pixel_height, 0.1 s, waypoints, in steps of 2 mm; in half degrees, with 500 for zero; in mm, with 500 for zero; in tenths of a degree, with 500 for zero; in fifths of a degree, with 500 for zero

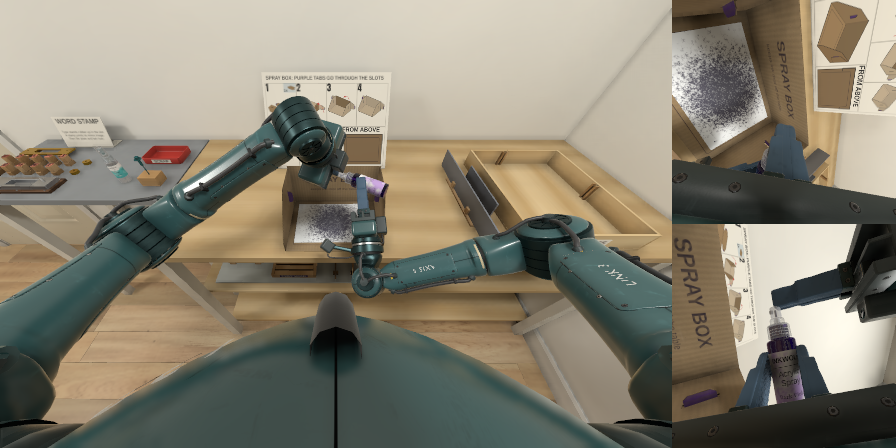R 58 324 399, -5 -47 88, -19 -86 -47, 29. L -3 304 433, 22 76 61, 36 -65 67, 0. Base. Head 0 49. Camera 1267, 0 75 66, 100 0 0

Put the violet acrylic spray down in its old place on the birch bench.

R358184472499498500471 L334170481499504498500 B500500500 E500499
